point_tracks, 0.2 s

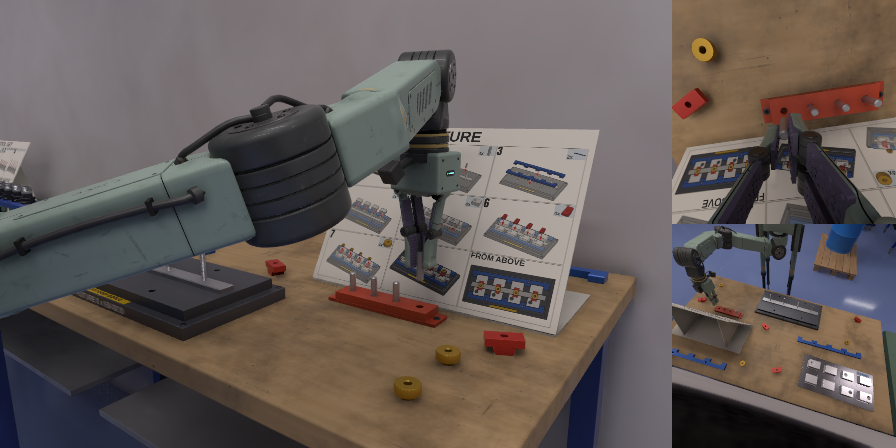R 125 44 755, 2 98 22, -68 -15 72, 9. Base. Camera 1164, -2 -98 -22
0: (423.9, 170.2, 0.729)
1: (430.6, 255.8, 0.745)
2: (414.5, 252.0, 0.765)
base: (0.000, 0.000, 0.000)

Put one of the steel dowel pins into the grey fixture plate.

0: (424.2, 167.4, 0.729)
1: (428.4, 252.5, 0.747)
2: (417.2, 249.9, 0.762)
